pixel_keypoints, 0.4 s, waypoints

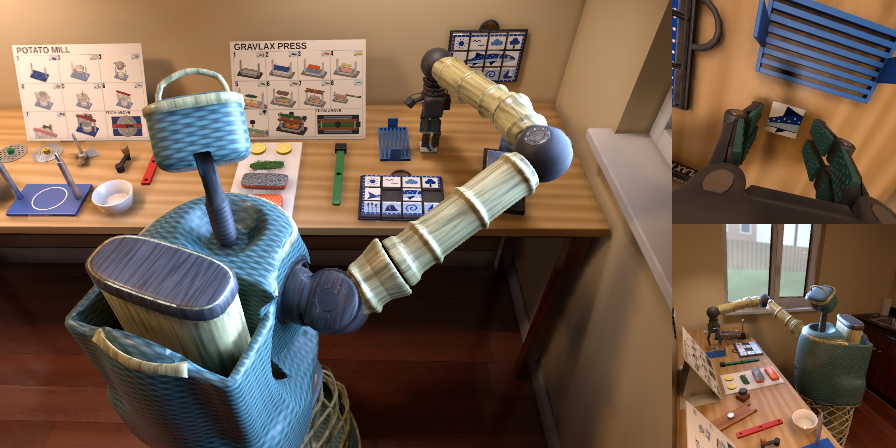R 283 -272 1582, 4 71 70, 4 -71 71, 62. Base. Camera 997, -4 -70 -71

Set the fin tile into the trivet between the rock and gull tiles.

R594329517592391516589368516 B500500500
